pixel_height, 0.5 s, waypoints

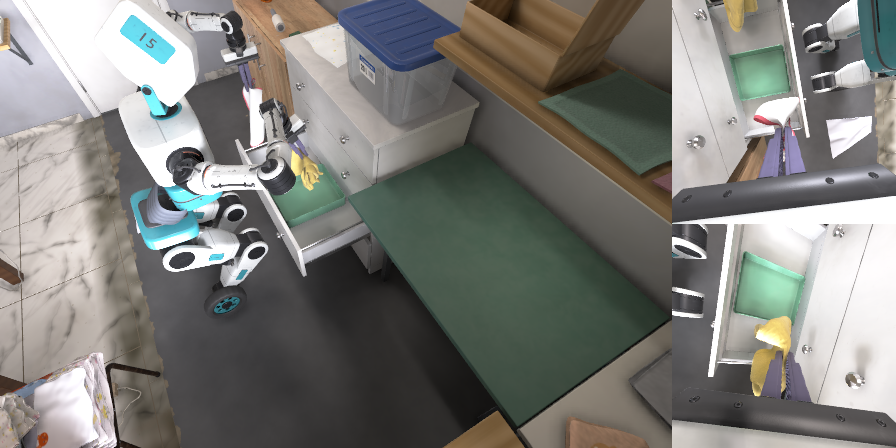R -164 982 1039, 29 94 19, 79 -34 51, 7. L -391 883 1336, 1 100 0, -90 1 -43, 4. Base. Camera 1452, -3 81 58, 100 4 0

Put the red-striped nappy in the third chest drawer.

R303161427500500500498 L250095527500500500496 B500500500
